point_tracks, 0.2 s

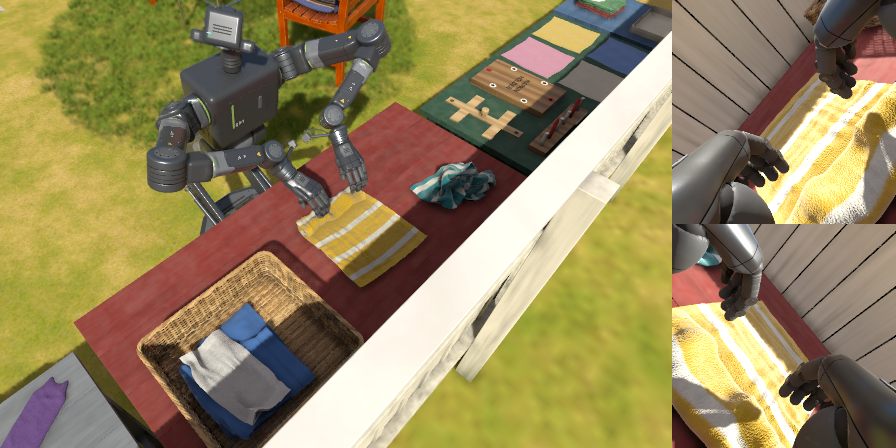R -69 -53 1417, 13 72 68, 90 20 -38, 62, tips 15 8 125, 21 86 126, 4 86 125, -13 87 121, -28 88 109. L 42 -134 1483, 13 72 68, -43 -58 69, 63, tips 15 -8 124, 21 -85 125, 4 -86 126, -13 -86 121, -27 -88 109. Base. Camera 1951, 2 -61 -79
0: (306.5, 176.5, 1.335)
1: (301.8, 204.0, 1.432)
2: (324.8, 208.8, 1.401)
3: (0.015, 0.008, 0.125)
4: (0.021, 0.086, 0.126)
5: (0.004, 0.086, 0.125)
6: (-0.013, 0.087, 0.121)
7: (-0.028, 0.088, 0.109)
10: (343.4, 152.6, 1.401)
11: (342.3, 176.1, 1.512)
12: (353.5, 189.0, 1.455)
13: (0.015, -0.008, 0.124)
14: (0.021, -0.085, 0.125)
15: (0.004, -0.086, 0.126)
16: (-0.013, -0.086, 0.121)
17: (-0.027, -0.088, 0.109)
base: (0.000, 0.000, 0.000)

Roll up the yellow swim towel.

0: (305.7, 177.1, 1.341)
1: (301.6, 204.8, 1.438)
2: (324.6, 209.3, 1.405)
3: (0.015, 0.007, 0.124)
4: (0.021, 0.085, 0.125)
5: (0.004, 0.085, 0.125)
6: (-0.013, 0.086, 0.122)
10: (342.6, 153.3, 1.407)
11: (342.0, 177.0, 1.517)
12: (353.1, 189.6, 1.459)
14: (0.021, -0.086, 0.125)
15: (0.004, -0.086, 0.125)
